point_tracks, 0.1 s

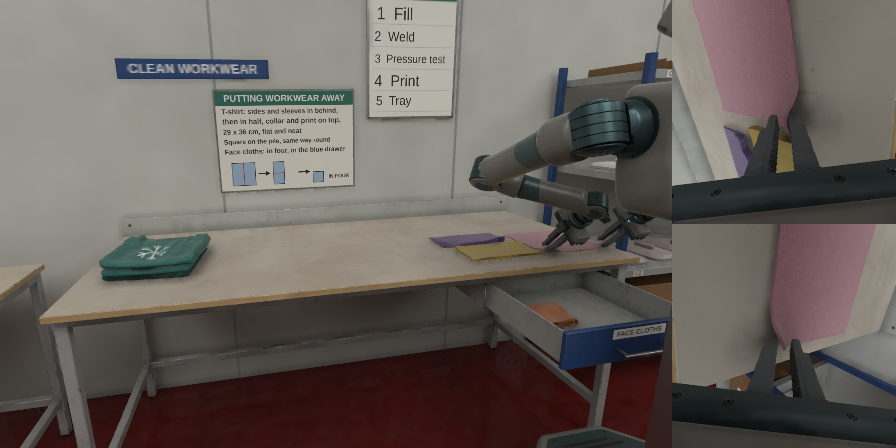R 1010 65 1544, -13 53 83, -17 -84 51, 18. L 775 81 1496, -14 54 83, 16 84 -51, 16. Base. Camera 1285, -2 -97 -24
0: (626.2, 223.1, 1.444)
1: (605.6, 244.5, 1.535)
2: (600.6, 235.8, 1.554)
10: (567.1, 227.8, 1.396)
11: (549.3, 249.4, 1.487)
12: (545.0, 240.8, 1.506)
base: (0.000, 0.000, 0.000)

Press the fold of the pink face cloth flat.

0: (626.3, 223.1, 1.444)
1: (605.7, 244.5, 1.535)
2: (600.6, 235.8, 1.554)
10: (567.1, 227.9, 1.396)
11: (549.4, 249.8, 1.486)
12: (544.8, 240.5, 1.506)
